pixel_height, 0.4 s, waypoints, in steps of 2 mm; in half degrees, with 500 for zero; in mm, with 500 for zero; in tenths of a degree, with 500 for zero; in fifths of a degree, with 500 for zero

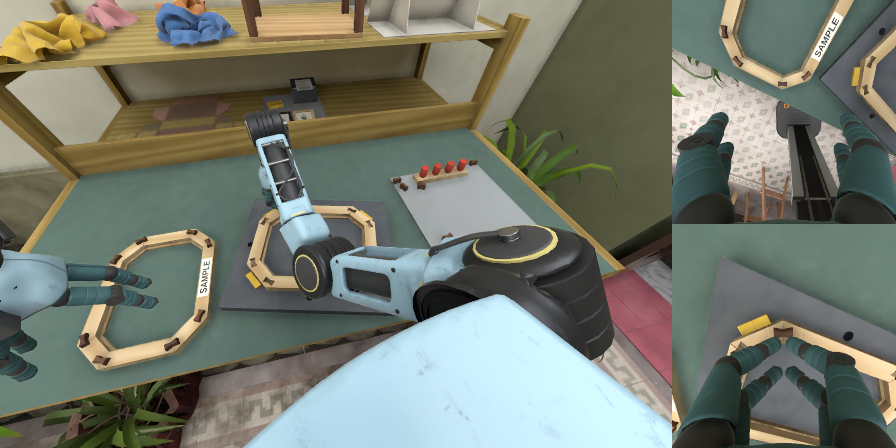R -144 482 455, 0 100 1, 93 0 36, 3, tips 18 -10 131, 19 9 131, -19 9 131, -19 -9 131. L -320 322 91, 0 100 0, 78 0 62, 112, tips 19 66 131, 19 -66 131, -19 -66 131, -19 66 131. Base. Head -39 52. Camera 1428, 0 79 62, 100 0 0

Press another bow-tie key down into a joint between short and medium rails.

R284196477500500500512t500492500i500509500m500509500r500491500 L087321553500500500500 B500500500 E502500
